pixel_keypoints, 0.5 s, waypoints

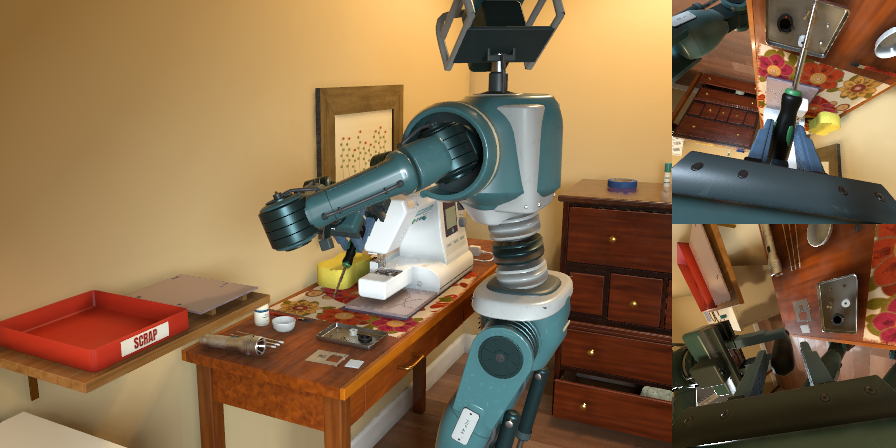R 53 23 1632, -34 83 -45, 37 56 74, 45. L 39 51 1610, 36 57 74, -86 -10 49, 28. Base. Camera 1382, -2 -98 -21

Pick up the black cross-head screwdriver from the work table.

R537452499520509509523516489 L497487500512530496520532504
